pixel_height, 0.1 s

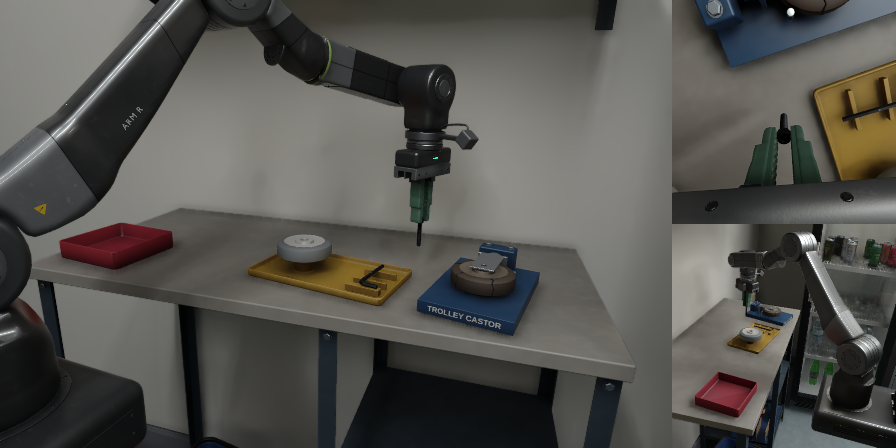R 158 220 840, 0 100 0, -69 0 -72, 12. Base. Camera 324, 0 27 96, 100 -2 0

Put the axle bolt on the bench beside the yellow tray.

R414223084500509501497 B500500500
